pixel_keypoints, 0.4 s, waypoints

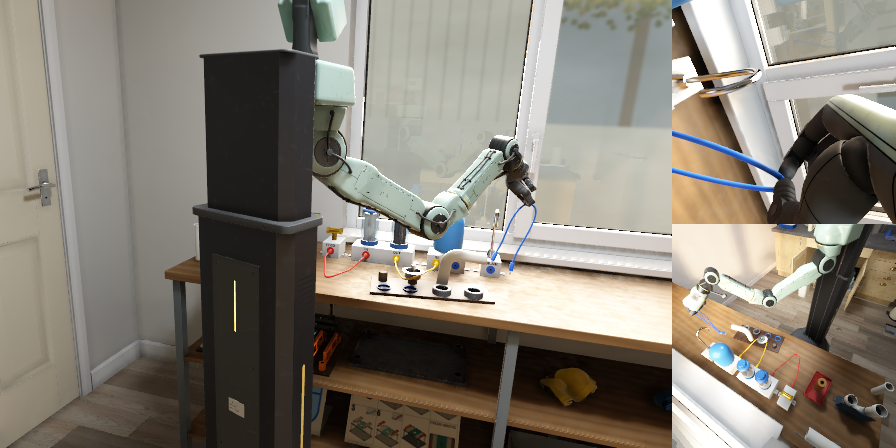R 651 -62 1476, 60 79 7, 17 -22 96, 0, tips 22 46 129, 25 64 131, 8 55 75, -14 52 67. Base. Camera 542, 4 -97 -23

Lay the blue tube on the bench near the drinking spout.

R671438503692482503691480503t502514492i503487492m500500500r500500500 B500500500
